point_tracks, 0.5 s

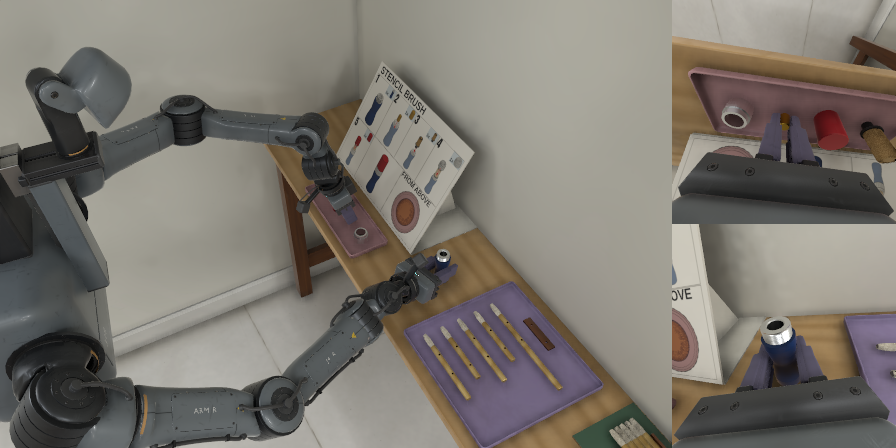R 251 95 1431, 74 -31 59, 65 53 -55, 33. L 33 -22 1572, 34 55 76, -39 -66 65, 13. Base. Camera 1160, -6 -69 -73
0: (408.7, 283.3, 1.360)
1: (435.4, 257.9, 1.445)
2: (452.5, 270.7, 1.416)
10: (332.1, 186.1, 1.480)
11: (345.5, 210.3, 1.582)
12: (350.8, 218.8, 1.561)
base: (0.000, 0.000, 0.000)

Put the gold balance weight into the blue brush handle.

0: (373.1, 284.1, 1.353)
1: (400.4, 258.8, 1.438)
2: (407.5, 262.8, 1.429)
10: (338.8, 184.5, 1.392)
11: (354.7, 213.2, 1.488)
12: (357.3, 218.9, 1.474)
